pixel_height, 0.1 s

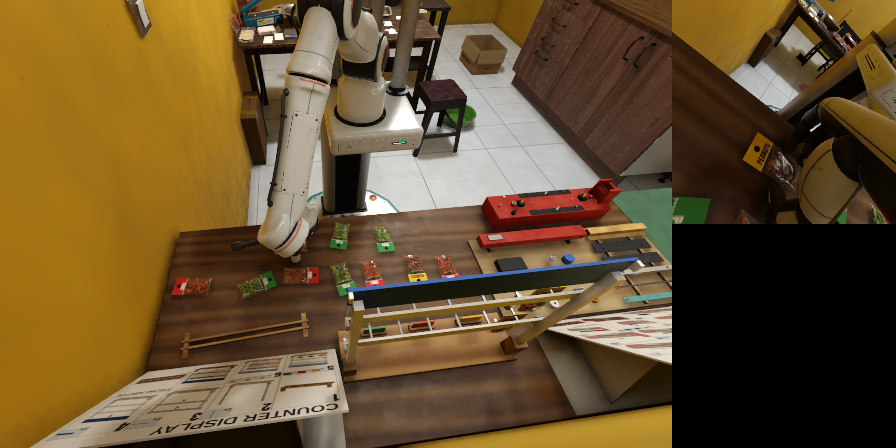R -111 737 485, 9 100 1, -9 0 100, 32, tips 22 29 160, 22 103 161, 9 62 106, -14 57 94, -30 56 84. Base. Camera 743, 1 79 61, 100 -1 0

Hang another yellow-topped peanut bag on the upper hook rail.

R296246000500500500494t501504494i501497495m500500499r500500500l500500500 B500500500
